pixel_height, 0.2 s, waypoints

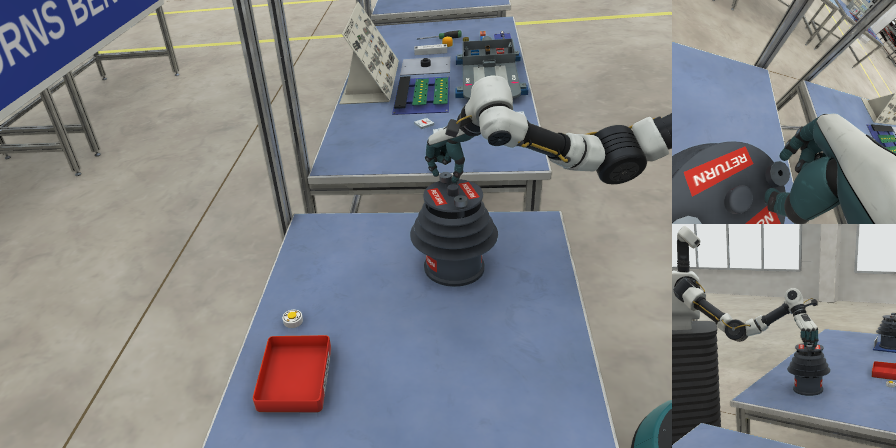R 162 697 1191, 0 100 -1, -70 0 71, 22, tips 15 21 124, 16 72 125, 6 43 74, -10 40 63, -22 40 57. Base. Camera 923, -7 56 83, 99 12 0

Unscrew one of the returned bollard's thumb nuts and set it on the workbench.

R445174226501551499499t500500500i500500500m500500500r500500501l500500502 B500500500
